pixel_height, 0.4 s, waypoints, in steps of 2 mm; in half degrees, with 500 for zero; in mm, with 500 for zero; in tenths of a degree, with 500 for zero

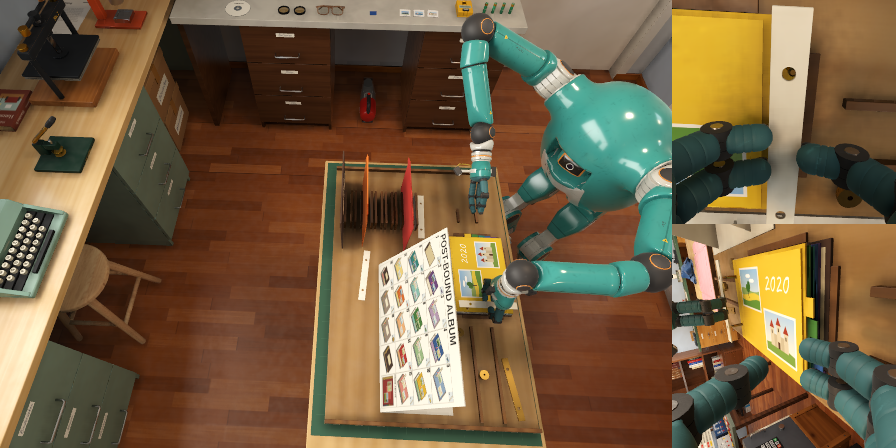R 448 1102 652, -3 50 -86, 2 86 50, 20, tips 0 -19 145, 12 18 147, -12 18 147. L 438 1138 355, 0 100 0, -4 0 -100, 14, tips 0 16 130, 12 -15 131, -12 -15 131. Base. Camera 2002, 0 88 48, 100 0 0

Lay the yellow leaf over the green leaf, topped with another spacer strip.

R478208450500500500501t500501500i500500500m500500500 L487306428500500500486t500497498i500503499m500503498 B500500500
